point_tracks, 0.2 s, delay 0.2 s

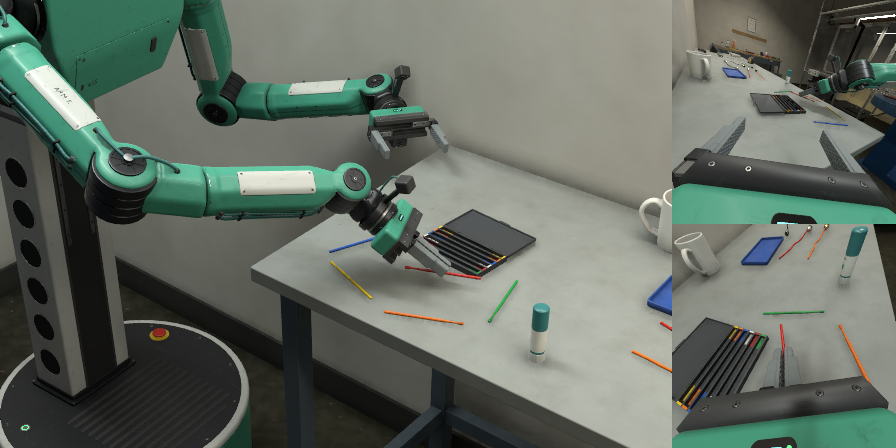R 176 70 1872, 77 62 11, -28 50 -82, 4. L 153 -146 2166, 29 58 -77, -96 12 -27, 110. Camera 1068, -1 -86 -52
0: (385.0, 220.4, 1.859)
1: (441.7, 261.5, 1.882)
2: (438.8, 268.9, 1.862)
10: (393.5, 116.4, 2.258)
11: (382.2, 151.1, 2.149)
12: (445.1, 144.1, 2.184)

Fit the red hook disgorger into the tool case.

0: (396.7, 191.8, 1.895)
1: (449.0, 239.7, 1.898)
2: (443.8, 245.4, 1.883)
10: (393.6, 116.3, 2.258)
11: (382.3, 151.0, 2.149)
12: (445.2, 144.0, 2.184)
